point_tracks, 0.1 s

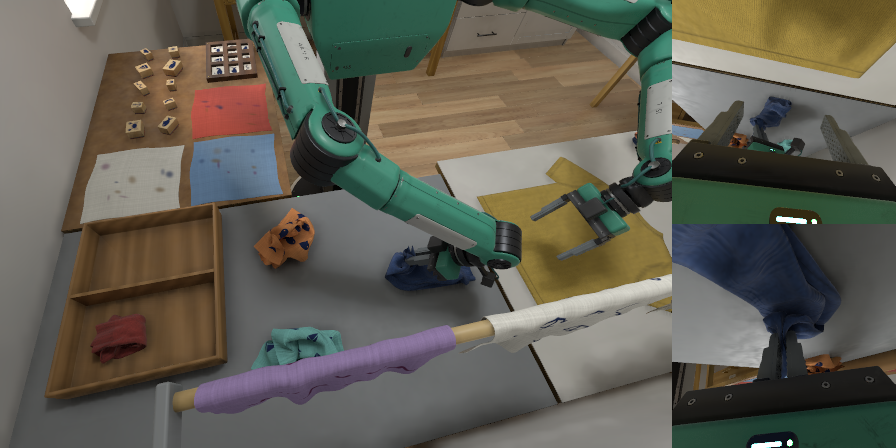R 183 81 750, -60 20 77, -39 77 -50, 7. L 482 26 705, -60 53 60, 24 83 -50, 93. Base. Camera 719, 3 -52 -85
0: (456.7, 250.1, 0.657)
1: (413.0, 252.3, 0.757)
2: (410.0, 261.7, 0.743)
10: (609.1, 204.1, 0.633)
11: (564.5, 256.7, 0.677)
12: (535.2, 213.9, 0.733)
base: (0.000, 0.000, 0.000)

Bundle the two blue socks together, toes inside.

0: (457.8, 252.3, 0.665)
1: (414.3, 254.4, 0.764)
2: (411.5, 263.0, 0.751)
10: (609.0, 204.2, 0.634)
11: (564.4, 256.7, 0.678)
12: (535.1, 213.9, 0.734)
